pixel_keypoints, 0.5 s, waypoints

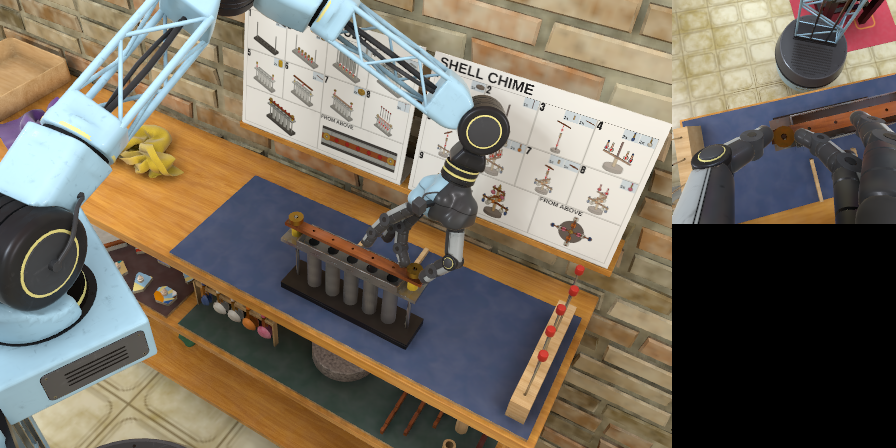R 145 72 1172, -33 84 44, -67 -53 52, 27, tips 0 -26 176, 30 94 176, 0 24 178, -30 95 176. Camera 1078, 1 -72 -70

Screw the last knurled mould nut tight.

R598460478593559486566534489t500494500i500524487m500506500r500524487
